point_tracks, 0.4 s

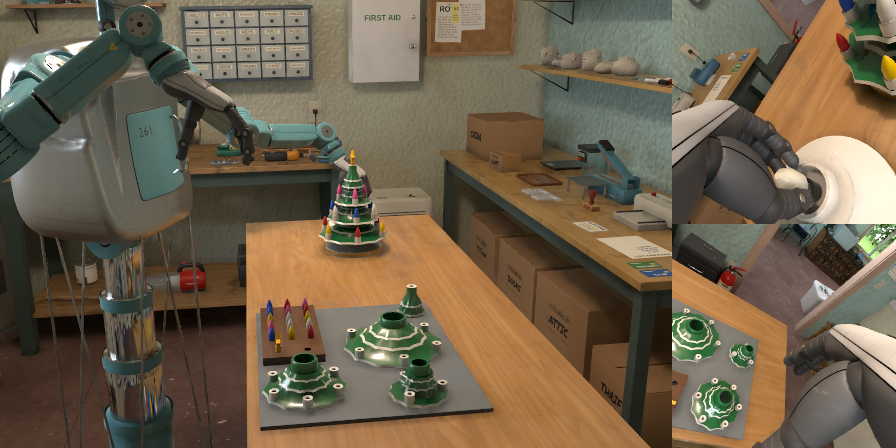R -198 -113 1158, 2 96 27, 97 6 -25, 96, tips 15 -12 123, 21 106 124, 4 106 125. L 54 -72 2197, 1 96 28, -95 -8 31, 23, tips 17 -27 124, 23 -65 124, 6 -67 125. Base. Camera 619, -2 -96 -28
0: (208.7, 78.8, 1.126)
1: (181.1, 152.5, 1.173)
2: (246.7, 154.7, 1.144)
3: (0.015, -0.012, 0.123)
4: (0.021, 0.106, 0.124)
5: (0.004, 0.106, 0.125)
10: (352.3, 161.5, 2.163)
11: (345.9, 199.2, 2.203)
12: (359.3, 200.2, 2.190)
13: (0.017, -0.027, 0.124)
14: (0.023, -0.065, 0.124)
15: (0.006, -0.067, 0.125)
base: (0.000, 0.000, 0.000)

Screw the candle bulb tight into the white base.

0: (208.6, 78.8, 1.126)
1: (181.0, 152.5, 1.173)
2: (246.6, 154.7, 1.144)
10: (352.8, 161.8, 2.164)
11: (345.9, 200.6, 2.191)
12: (359.5, 199.4, 2.204)
13: (0.016, -0.026, 0.124)
14: (0.023, -0.066, 0.125)
